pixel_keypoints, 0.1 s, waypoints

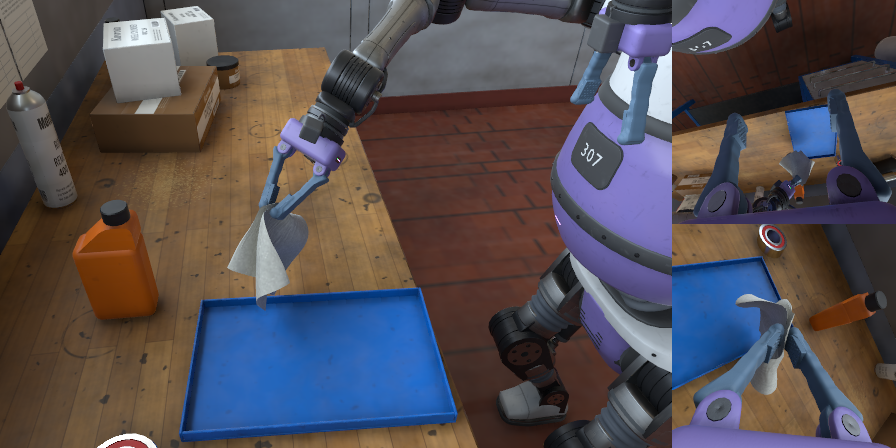R -88 -24 775, -53 85 3, -80 -52 29, 3. L 345 -140 693, 0 80 60, 15 60 -79, 100. Camera 645, 0 -80 -60

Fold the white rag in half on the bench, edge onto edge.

R479373490439486490430475488 L798191501
